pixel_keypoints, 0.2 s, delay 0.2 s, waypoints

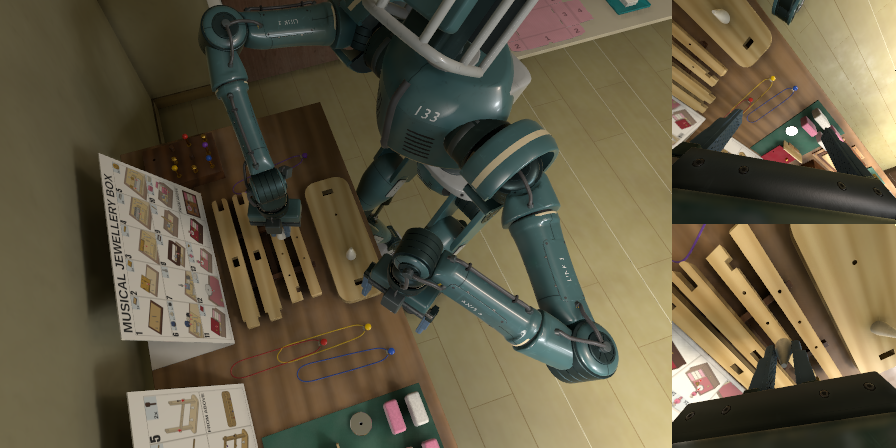R -131 17 1109, 1 44 90, 100 2 -3, 22. L 107 155 873, -7 54 84, 80 53 -27, 110. Base. Camera 1097, -2 -44 -90

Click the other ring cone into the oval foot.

R478437510476475509485476509 L569581500 B499500500
